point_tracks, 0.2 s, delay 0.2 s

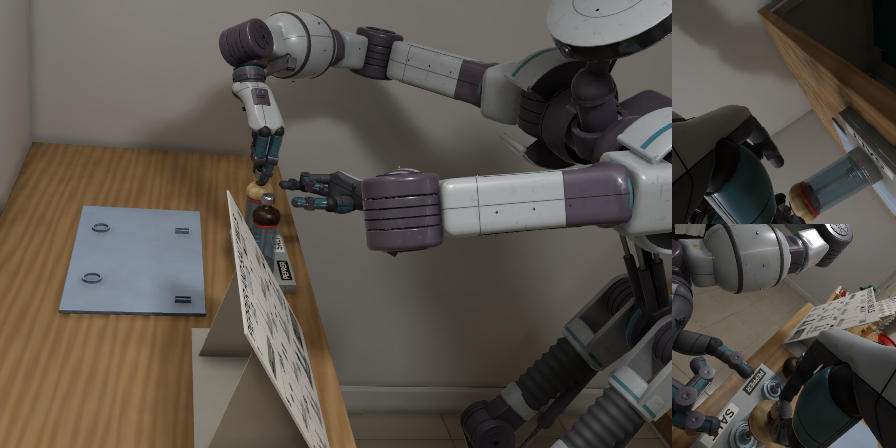R -148 -108 1691, -14 90 42, 34 44 -83, 9, tips 22 39 153, 23 80 155, 9 56 79. L -84 -63 1733, -94 2 -34, 31 43 -85, 43, tips 22 -14 153, 22 -101 155, 8 -54 93. Base. Camera 809, 13 -90 -42
0: (266.3, 110.7, 1.641)
1: (258.2, 165.6, 1.703)
2: (262.0, 171.3, 1.679)
3: (0.022, 0.039, 0.153)
4: (0.023, 0.080, 0.155)
5: (0.009, 0.056, 0.079)
10: (348.7, 191.9, 1.773)
11: (297.7, 198.4, 1.706)
12: (289.2, 186.0, 1.760)
13: (0.022, -0.014, 0.153)
14: (0.022, -0.101, 0.155)
15: (0.008, -0.054, 0.093)
base: (0.000, 0.000, 0.000)

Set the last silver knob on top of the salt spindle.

0: (266.1, 113.0, 1.643)
1: (258.5, 168.7, 1.701)
2: (261.1, 172.6, 1.684)
3: (0.022, 0.047, 0.151)
4: (0.024, 0.073, 0.153)
10: (348.7, 191.9, 1.773)
11: (297.7, 198.3, 1.706)
12: (289.3, 186.0, 1.760)
14: (0.021, -0.101, 0.155)
